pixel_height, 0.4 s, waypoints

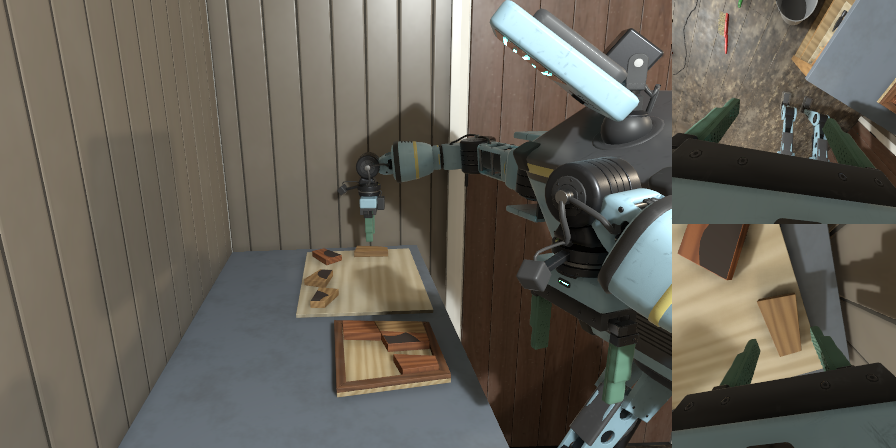R 84 470 1468, 1 100 0, 14 0 99, 67. L 268 342 533, 0 100 0, -29 0 96, 110. Base. Camera 545, -1 28 96, 100 4 0

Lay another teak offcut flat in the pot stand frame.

R370245035501500501500 L573362204 B500500500
